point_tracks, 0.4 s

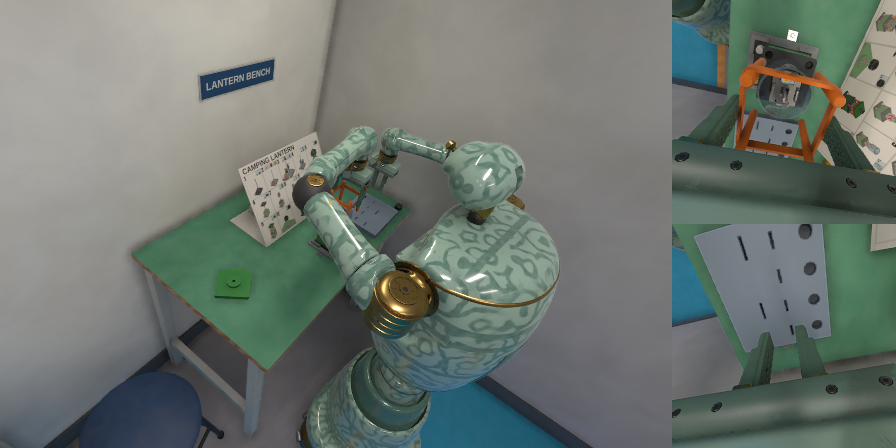R 167 -158 1371, -20 71 67, -81 -51 30, 26. L 34 -93 1125, -20 71 67, -81 -51 30, 89. Base. Camera 923, 20 -71 -67
0: (385.4, 158.8, 1.290)
1: (381.4, 186.5, 1.364)
2: (371.7, 181.0, 1.378)
10: (353.7, 164.7, 1.044)
11: (331.9, 186.9, 1.141)
12: (359.0, 202.9, 1.108)
base: (0.000, 0.000, 0.000)

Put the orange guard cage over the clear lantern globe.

0: (385.4, 158.8, 1.289)
1: (381.3, 186.5, 1.363)
2: (371.6, 181.0, 1.377)
10: (349.8, 176.8, 1.076)
11: (329.1, 197.4, 1.173)
12: (354.8, 213.0, 1.141)
